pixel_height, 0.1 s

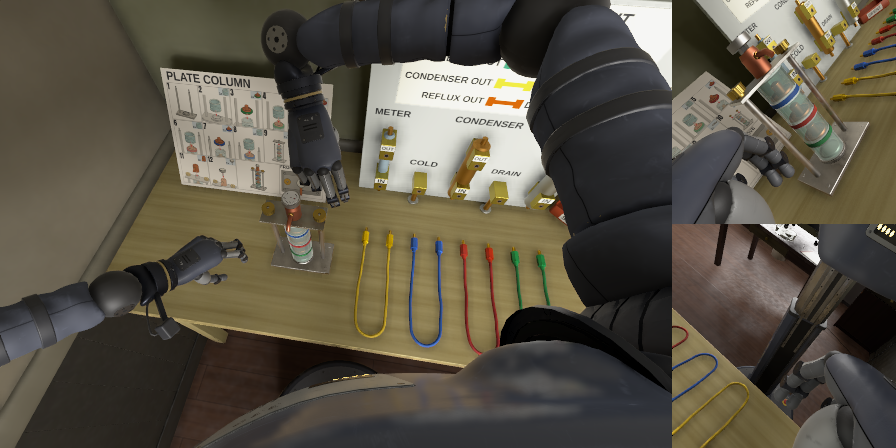R 1 425 332, 20 98 1, 13 -2 -99, 46, tips 15 16 124, 24 77 126, 6 77 125, -10 40 66, -21 39 59. L -230 633 262, 24 94 24, -66 34 -67, 43, tips 15 -18 124, 24 -76 125, 7 -75 125, -10 -40 66, -21 -39 60. Base. Head -15 60. Camera 755, 0 86 51, 100 0 0

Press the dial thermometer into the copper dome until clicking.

done
